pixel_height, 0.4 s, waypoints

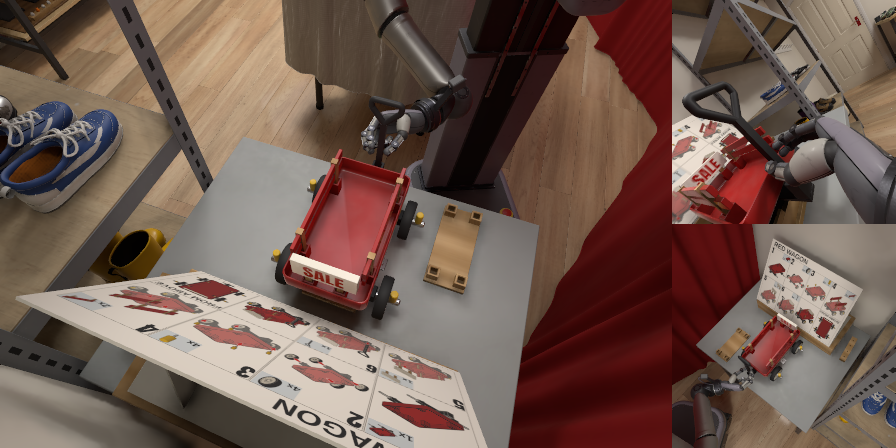R 76 526 472, -36 1 -93, -93 2 36, 16, tips 13 25 104, 19 54 106, 5 54 105, -8 34 53. Base. Camera 653, 0 86 51, 100 0 0

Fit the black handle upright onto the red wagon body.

R382137127500500500509t500494500i500506500m500506500r500500501
